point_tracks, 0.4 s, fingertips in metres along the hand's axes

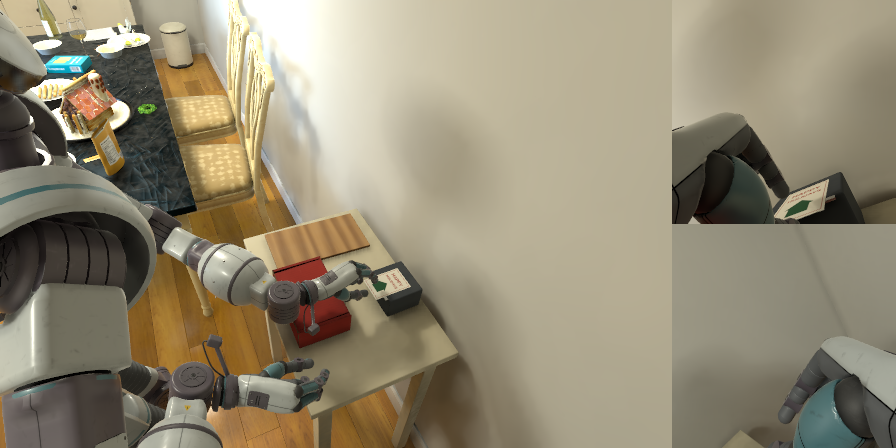R -46 315 890, 62 -10 78, 76 33 -56, 10, tips 22 36 153, 23 80 155, 9 54 93. L 89 174 1158, 66 28 70, -54 82 18, 12, tips 22 -35 153, 23 -81 155, 9 -55 93. Camera 1015, 3 -73 -69
0: (272.3, 392.9, 0.797)
1: (308.4, 365.7, 0.899)
2: (318.7, 373.2, 0.882)
3 thumb: (0.022, 0.036, 0.153)
4 index: (0.023, 0.080, 0.155)
5 middle: (0.009, 0.054, 0.093)
10: (338.8, 277.1, 1.074)
11: (363.5, 289.8, 1.161)
12: (369.9, 280.6, 1.155)
13 thumb: (0.022, -0.035, 0.153)
14 index: (0.023, -0.081, 0.155)
15 middle: (0.009, -0.055, 0.093)

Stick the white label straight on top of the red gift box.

0: (272.3, 393.0, 0.797)
1: (308.6, 365.9, 0.898)
2: (318.6, 373.1, 0.882)
10: (343.2, 278.6, 1.087)
11: (367.5, 290.8, 1.174)
12: (373.5, 282.2, 1.169)
13 thumb: (0.022, -0.037, 0.153)
14 index: (0.024, -0.077, 0.155)
